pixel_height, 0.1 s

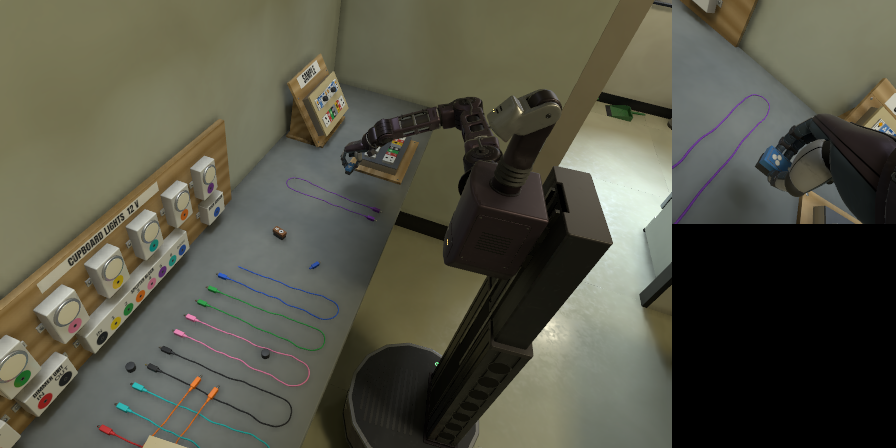R 144 910 1236, 0 100 -1, -88 0 47, 18, tips 12 25 104, 20 55 105, 5 55 105, -9 35 47, -18 34 43. Base. Camera 1026, 7 70 71, 99 -10 0

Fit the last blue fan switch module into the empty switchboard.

R357157116500546499485t501509497i499495498m500495498r500500500l500500499 B500500500
